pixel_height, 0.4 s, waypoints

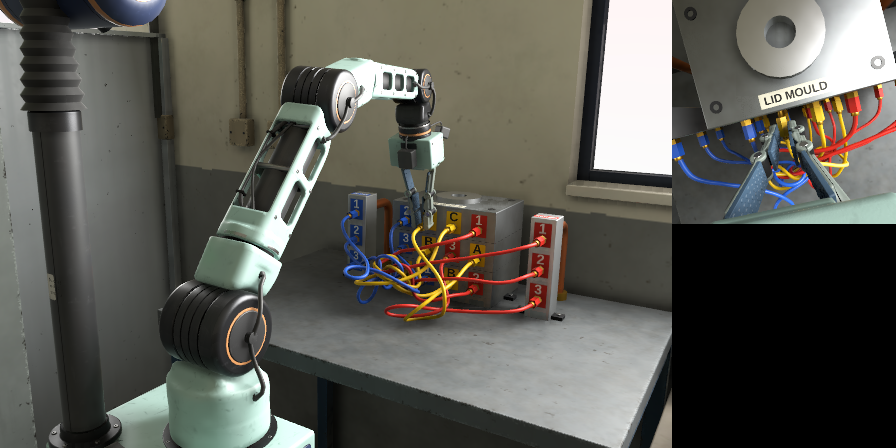R 182 291 1313, 13 97 18, 82 0 -57, 15. Base. Camera 474, 0 23 97, 100 0 0

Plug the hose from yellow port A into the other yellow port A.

R425216182502500499485 B500500500
